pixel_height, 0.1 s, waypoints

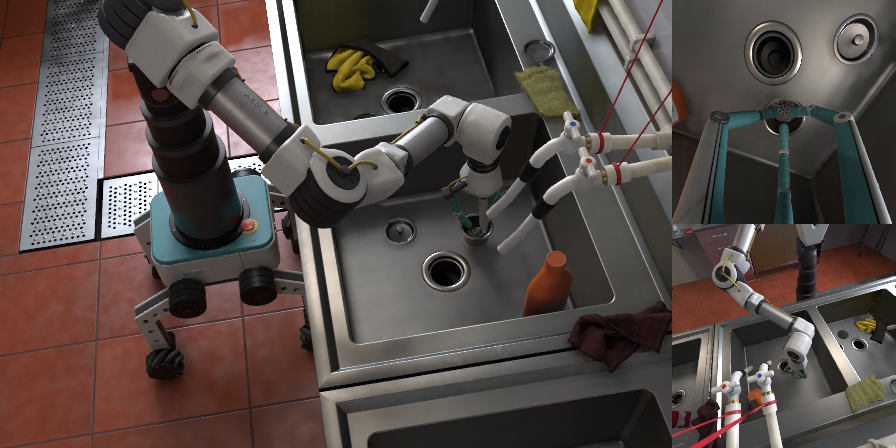R 180 1378 982, 1 100 -1, -5 1 100, 20, tips 0 -17 198, 15 7 198, -13 7 198. Base. Camera 1441, -7 81 59, 100 8 0

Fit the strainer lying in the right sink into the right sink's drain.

R458242063500504500551t500480504i521518505m473515506 B500500500
